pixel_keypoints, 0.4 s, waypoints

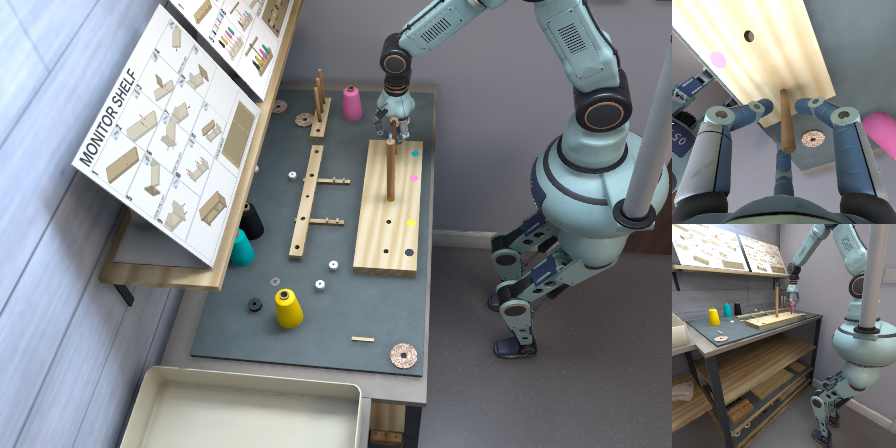R 157 -239 1537, 6 61 79, -39 -71 58, 29, tips 0 -23 146, 20 11 146, -19 11 146. Base. Camera 2053, -8 -61 -79

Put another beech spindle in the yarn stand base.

R559279463563345463553326467t500500500i501500499m500500500 B500500500
